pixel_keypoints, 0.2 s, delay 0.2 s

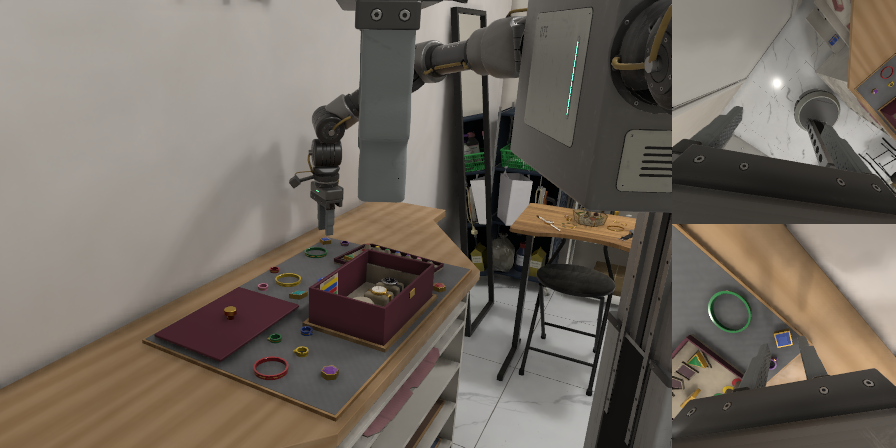R -28 11 1508, -2 95 32, -41 -30 86, 39. L 23 -42 306, -2 95 32, 4 -32 95, 110. Base. Camera 552, 2 -95 -32

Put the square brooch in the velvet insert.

R489446501 L551089499 B500500500
